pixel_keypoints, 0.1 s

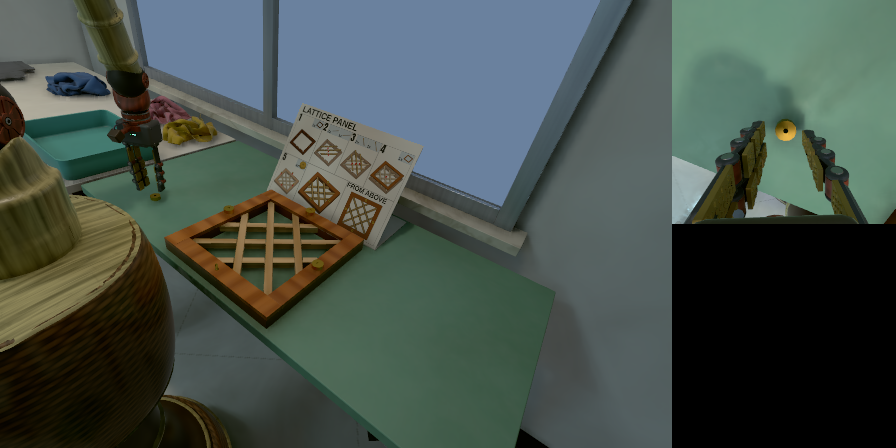R -525 -118 948, -12 81 57, 98 18 -6, 42. Base. Camera 567, 12 -81 -57

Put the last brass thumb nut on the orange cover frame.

R310388515308444514328450514 B500500500
